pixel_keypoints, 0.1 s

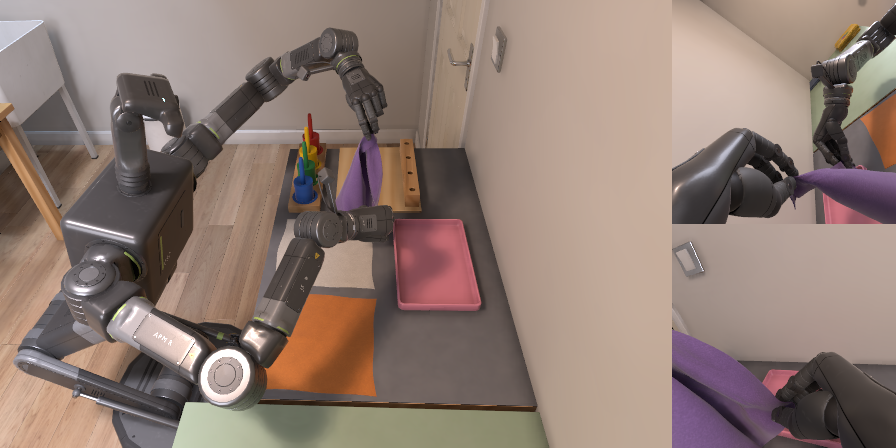R 92 -22 1069, 12 -6 99, 99 -6 -13, 0, tips 15 44 125, 22 53 126, 5 49 126, -12 46 122, -28 49 109. L 79 -209 1056, 38 86 33, -11 -32 94, 0, tips 20 -49 121, 26 -59 126, 5 -45 121, -10 -43 56, -22 -41 51. Base. Camera 891, -4 -74 -67

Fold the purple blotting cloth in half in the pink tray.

R536476484535484485543483485t504533482i497479490m501489494r500500500l500500500 L516284500534359504537360505t500478487i494519492m500507496r500500500l500500500 B500500500
